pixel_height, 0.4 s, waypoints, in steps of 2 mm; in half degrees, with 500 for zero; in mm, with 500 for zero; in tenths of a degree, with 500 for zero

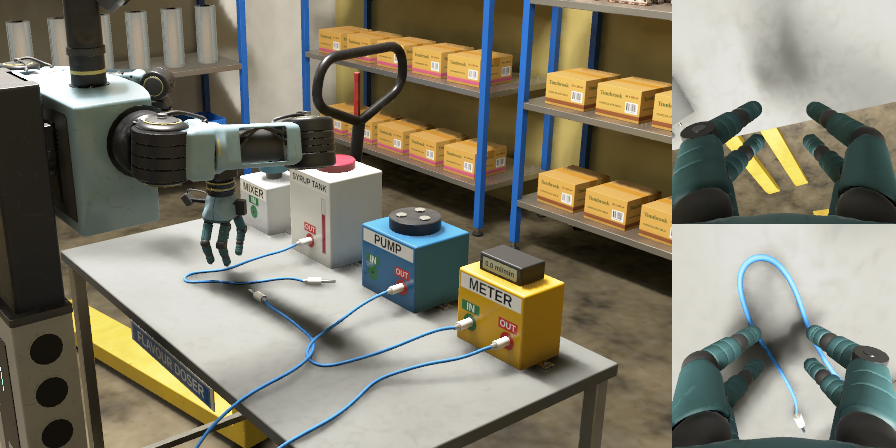R -238 710 1760, 0 100 0, 33 0 95, 40, tips 19 -28 131, 19 28 131, -19 28 131, -19 -29 131. L -399 617 1990, 0 100 0, -93 -1 -36, 40, tips 19 28 131, 19 -28 131, -19 -28 131, -19 28 131. Base. Camera 1568, 0 34 94, 100 1 0

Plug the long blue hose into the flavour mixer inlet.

R264243461500500500501t500500500i500500500m500500500r500500500 L183193469501494500500t500500500i500500500m500500500r500500500 B500500500
